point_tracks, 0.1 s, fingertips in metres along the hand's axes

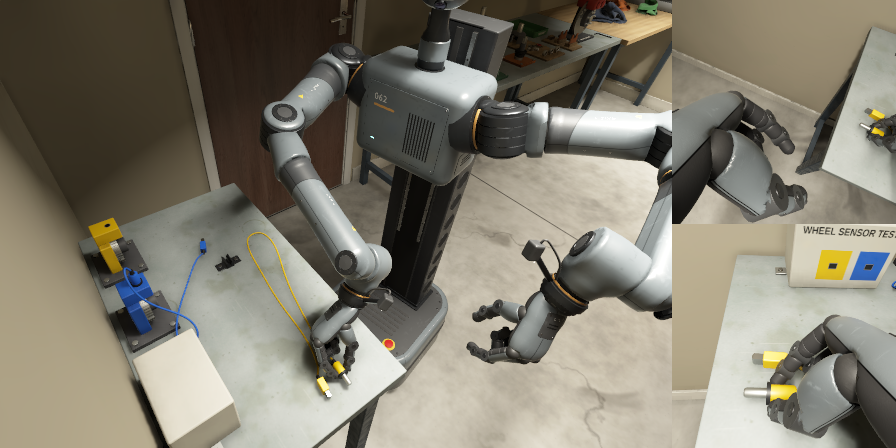R 7 286 787, 20 94 29, -96 25 -14, 3, tips 15 33 123, 25 59 125, 6 45 64, -13 42 57. L 240 181 659, -46 21 86, 17 -93 32, 19, tips 17 -22 124, 26 -71 125, 6 -44 75, -13 -40 67. Base. Camera 769, 5 -72 -69
0: (325.8, 314.2, 0.752)
1: (343.8, 364.9, 0.788)
2: (332.9, 368.3, 0.785)
3 thumb: (0.015, 0.033, 0.123)
4 index: (0.025, 0.059, 0.125)
5 middle: (0.006, 0.045, 0.064)
6 ring: (-0.013, 0.042, 0.057)
10: (544.9, 334.1, 0.555)
11: (479.4, 319.8, 0.665)
12: (478.1, 343.9, 0.653)
13 thumb: (0.017, -0.022, 0.124)
14 index: (0.026, -0.071, 0.125)
15 middle: (0.006, -0.044, 0.075)
16 ring: (-0.013, -0.040, 0.067)
base: (0.000, 0.000, 0.000)

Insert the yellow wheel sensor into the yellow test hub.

0: (324.6, 308.3, 0.743)
1: (341.9, 359.8, 0.780)
2: (332.2, 362.8, 0.778)
3 thumb: (0.020, 0.048, 0.118)
4 index: (0.024, 0.044, 0.119)
10: (544.7, 333.9, 0.556)
11: (479.3, 319.6, 0.665)
12: (477.9, 343.8, 0.653)
13 thumb: (0.017, -0.022, 0.123)
15 middle: (0.006, -0.044, 0.074)
16 ring: (-0.013, -0.040, 0.066)
